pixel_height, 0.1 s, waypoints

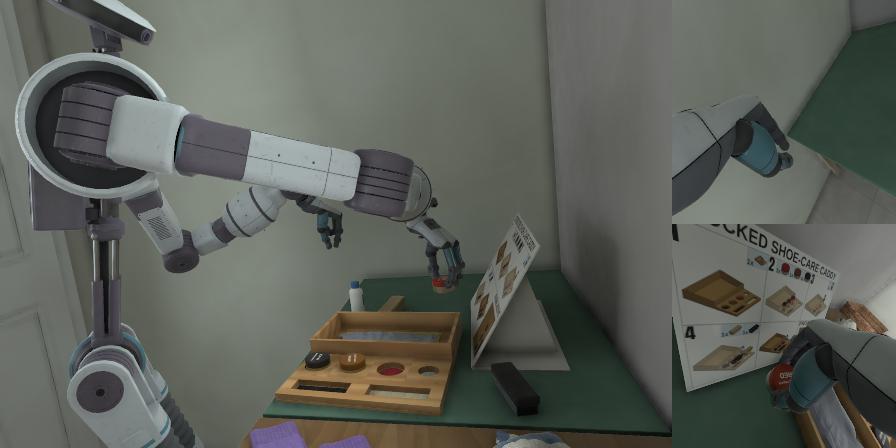R 243 352 1163, 1 100 0, 44 0 -90, 47, tips 22 21 153, 30 88 154, 6 90 155. L -53 294 1547, 0 100 0, -76 0 -65, 0, tips 22 -44 153, 25 -72 155, 8 -54 93. Base. Camera 475, -2 15 99, 99 13 0

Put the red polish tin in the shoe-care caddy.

R429284132499488500485t500516497i499492499m500493498 L331242181499500499500t500500501i500500500m500500500 B500500501
